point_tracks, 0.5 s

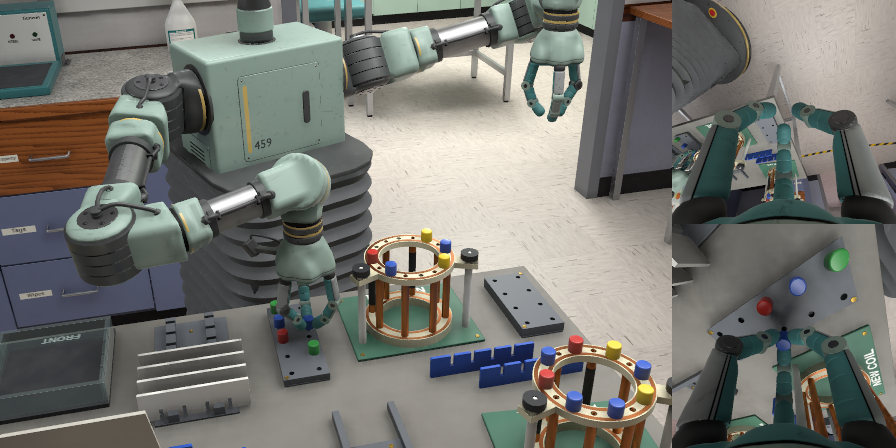R -44 150 1180, 3 88 46, 76 -32 56, 11, tips 0 -14 146, 11 7 146, -12 7 146. L 391 -207 1353, 3 89 46, 91 -22 35, 22, tips 0 19 147, 16 -10 146, -16 -9 147. Base. Camera 730, -3 -88 -47
0: (303.4, 251.9, 1.124)
1: (299.4, 321.4, 1.171)
2: (314.9, 313.7, 1.189)
3: (0.000, -0.014, 0.146)
4: (0.011, 0.007, 0.146)
5: (-0.012, 0.007, 0.146)
10: (556.9, 43.4, 1.298)
11: (559.2, 107.4, 1.361)
12: (540.6, 111.1, 1.346)
13: (0.000, 0.019, 0.147)
14: (0.016, -0.010, 0.146)
15: (-0.016, -0.009, 0.147)
base: (0.000, 0.000, 0.000)

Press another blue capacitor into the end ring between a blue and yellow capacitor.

0: (325.6, 187.0, 1.072)
1: (323.2, 261.1, 1.122)
2: (333.5, 256.5, 1.134)
3: (0.000, 0.003, 0.135)
4: (-0.012, -0.007, 0.129)
5: (0.011, -0.006, 0.129)
10: (556.8, 43.3, 1.298)
11: (559.2, 107.2, 1.361)
12: (540.5, 111.0, 1.346)
14: (0.017, -0.010, 0.146)
